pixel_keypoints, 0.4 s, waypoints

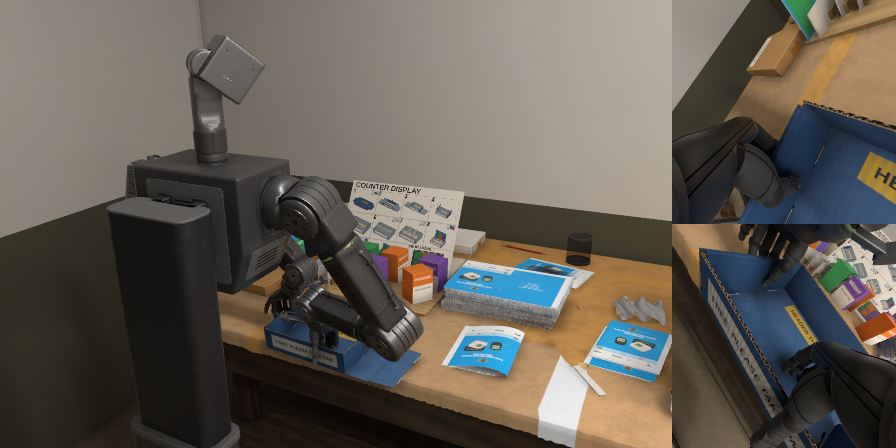R -42 337 1633, 1 97 22, 21 -22 95, 74, tips 13 -7 104, 16 78 106, 3 81 104, -10 77 102, -23 78 91. L -141 271 1777, 0 97 24, 61 19 -77, 4, tips 14 -24 102, 18 -43 106, 5 -39 107, -10 -39 102, -24 -89 84. Base. Camera 1672, -3 -94 -33

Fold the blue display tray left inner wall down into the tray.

R482629503479707498488684503t500501500i501504499m500499501r500500500l500501500 L451583502453645503449642500t502477490i497520490m499508496r500500500l500500500 B500500500
